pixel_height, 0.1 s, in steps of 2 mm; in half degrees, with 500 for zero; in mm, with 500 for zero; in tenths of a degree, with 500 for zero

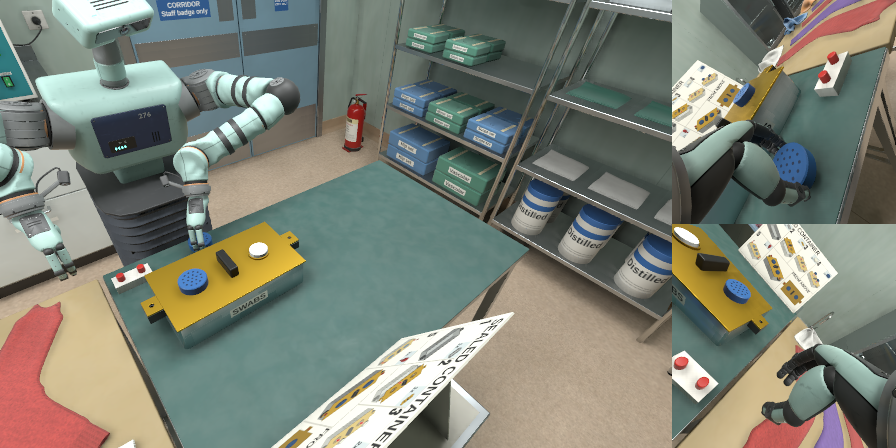R -491 539 473, -2 100 3, 65 3 -76, 34, tips 13 16 104, 18 63 105, 3 63 105. L -309 642 665, 0 100 0, -25 0 97, 50, tips 13 -8 104, 17 -71 105, 3 -70 105. Base. Camera 1517, 4 65 76, 100 -6 0

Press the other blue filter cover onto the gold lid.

R065264489500500500501i500500500m500500500 L198232449500500500485t503460488i499529493m501515496 B500500500
